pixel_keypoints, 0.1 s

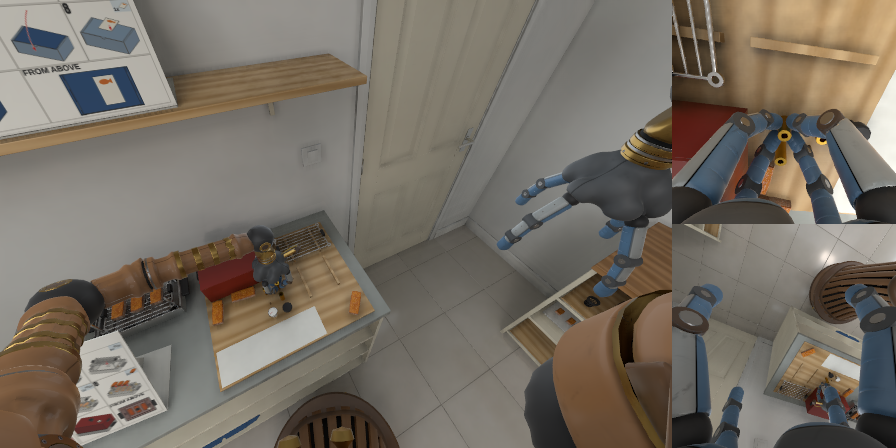R 436 25 481, 0 66 75, -99 9 -8, 195, tips 0 -110 179, 109 0 179, 0 109 179, -109 0 179. L -229 231 949, 0 66 75, 98 14 -12, 16, tips 0 18 179, 17 0 180, 0 -17 180, -18 0 180. Base. Camera 906, 0 -66 -75

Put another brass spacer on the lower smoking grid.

R770448500 L434563501443589502438587500t500489496i489500493m500514492r514500492 B500500500
